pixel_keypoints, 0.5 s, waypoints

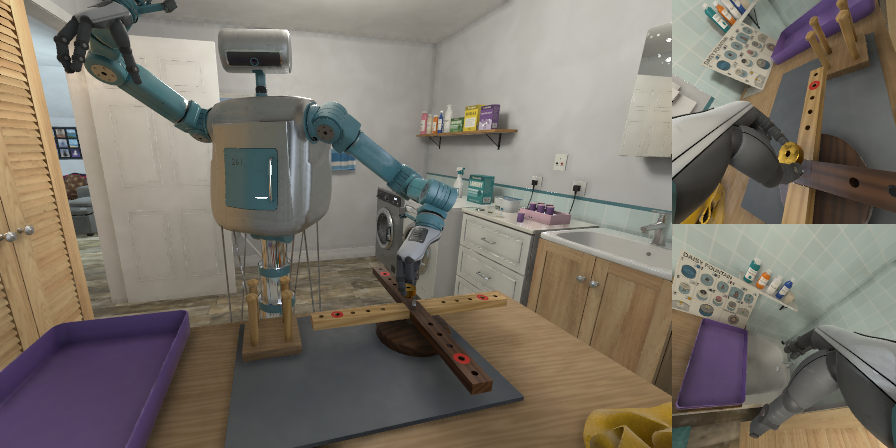R -449 -298 587, 0 97 25, -35 23 -91, 96, tips 15 -12 123, 21 106 124, 4 106 125. L 163 142 674, -1 97 25, 59 -20 78, 17, tips 15 -25 124, 15 -69 125, 6 -45 63. Base. Camera 431, 0 -97 -25

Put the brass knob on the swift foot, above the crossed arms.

R260168500 L581519497579592490576597505t502488497i501512497m500500500 B500500500
